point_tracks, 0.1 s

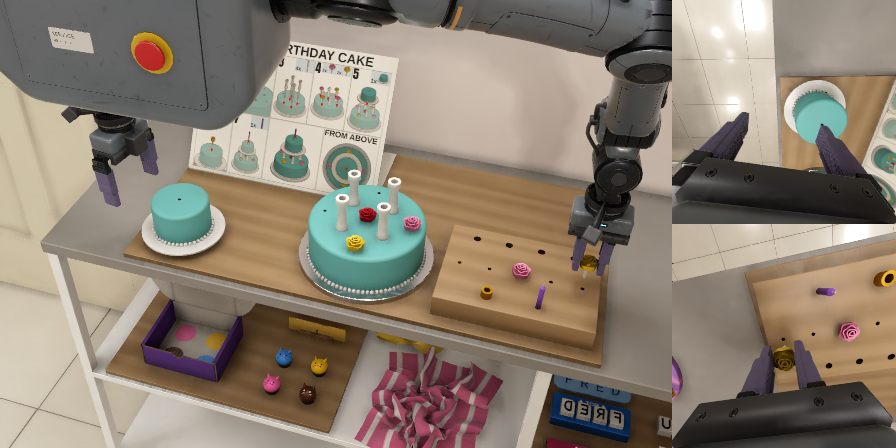R 432 67 1357, 0 76 65, -95 -19 23, 30. L -365 -74 1417, 3 77 63, 48 -57 67, 94. Base. Camera 1054, 1 -76 -65
0: (603.2, 208.3, 1.278)
1: (602.9, 265.1, 1.351)
2: (573.0, 259.2, 1.362)
10: (116.7, 124.4, 1.341)
11: (151.0, 164.9, 1.455)
12: (109.2, 199.0, 1.379)
base: (0.000, 0.000, 0.000)

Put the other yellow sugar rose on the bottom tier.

0: (598.3, 181.1, 1.255)
1: (597.1, 240.4, 1.328)
2: (568.5, 234.8, 1.339)
